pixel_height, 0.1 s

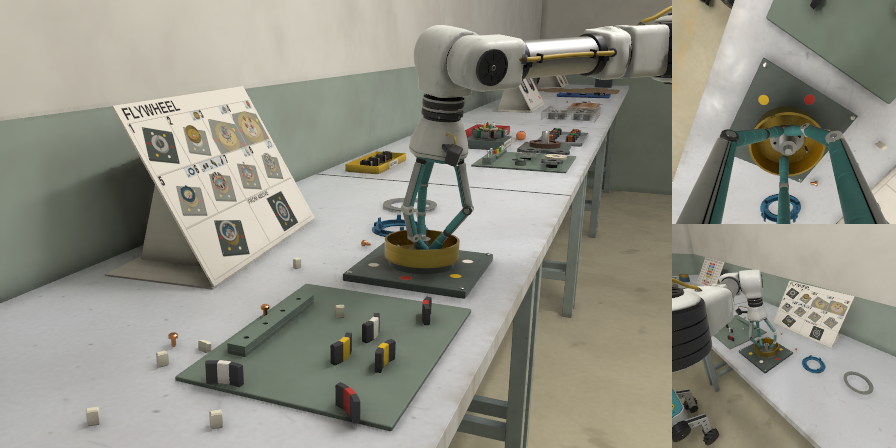R 142 315 1026, -5 99 12, -91 -9 40, 27, tips 0 -6 200, 6 3 200, -40 23 200. Base. Camera 356, 0 26 96, 100 0 0

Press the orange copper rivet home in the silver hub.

R428246040500500500499t500499501i500499500m500500500 B500500500
